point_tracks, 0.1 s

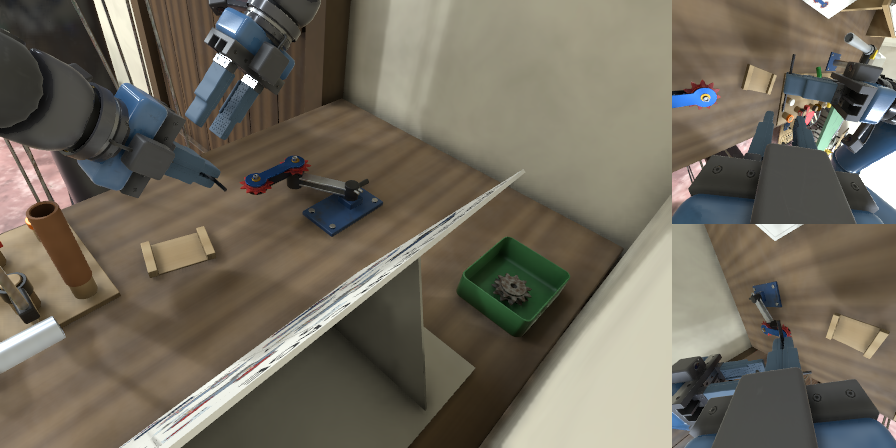R -159 -62 506, 47 21 86, -56 82 10, 3. L -156 -129 528, -56 82 11, -47 -22 -85, 30. Base. Camera 1276, 6 -73 -68
0: (109.2, 131.1, 0.403)
1: (207.3, 162.9, 0.505)
2: (197.0, 179.1, 0.507)
10: (261.9, 36.0, 0.515)
11: (194.1, 110.7, 0.506)
12: (223.4, 127.7, 0.549)
base: (0.000, 0.000, 0.000)

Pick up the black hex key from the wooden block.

0: (109.3, 131.0, 0.403)
1: (206.6, 164.0, 0.505)
2: (197.8, 178.0, 0.507)
10: (253.4, 50.6, 0.517)
11: (185.8, 125.3, 0.508)
12: (215.7, 141.2, 0.551)
